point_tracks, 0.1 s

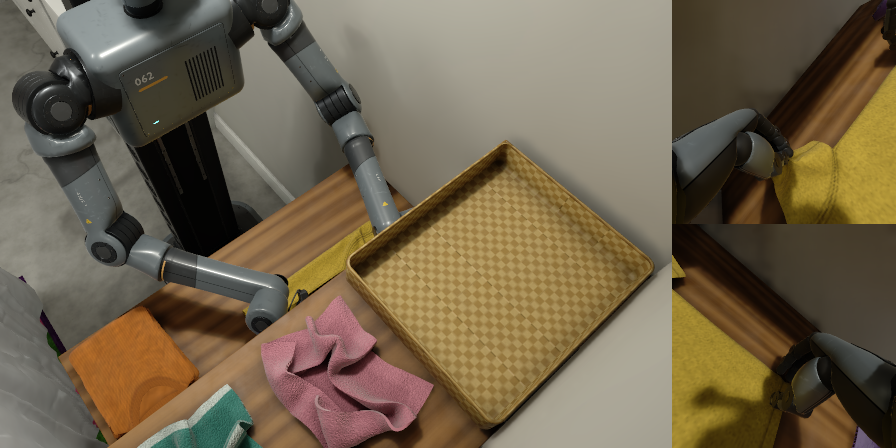R -59 334 1182, -1 51 86, 65 66 -38, 27, tips 17 25 124, 26 69 125, 6 69 125, -15 69 121. L 200 195 1229, 3 56 83, -32 -78 54, 0, tips 17 -52 118, 24 -56 124, 6 -54 123, -13 -50 121. Base. Camera 2010, 2 -49 -87
0: (306.8, 357.5, 1.078)
1: (301.9, 365.0, 1.191)
2: (315.3, 381.3, 1.173)
3: (0.017, 0.025, 0.124)
4: (0.026, 0.069, 0.125)
5: (0.006, 0.069, 0.125)
6: (-0.015, 0.069, 0.121)
10: (427.3, 282.9, 1.129)
11: (419.6, 303.5, 1.234)
12: (423.1, 310.9, 1.223)
13: (0.017, -0.052, 0.118)
14: (0.024, -0.056, 0.124)
15: (0.006, -0.054, 0.123)
16: (-0.013, -0.050, 0.121)
base: (0.000, 0.000, 0.000)

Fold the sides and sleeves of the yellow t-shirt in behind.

0: (307.2, 358.8, 1.082)
1: (301.3, 364.7, 1.196)
2: (316.3, 383.1, 1.176)
3: (0.016, 0.022, 0.124)
4: (0.025, 0.072, 0.125)
5: (0.006, 0.072, 0.125)
6: (-0.014, 0.072, 0.121)
10: (427.3, 282.9, 1.130)
11: (419.5, 303.4, 1.234)
12: (423.0, 310.9, 1.224)
13: (0.022, -0.074, 0.105)
14: (0.022, -0.035, 0.114)
15: (0.006, -0.044, 0.119)
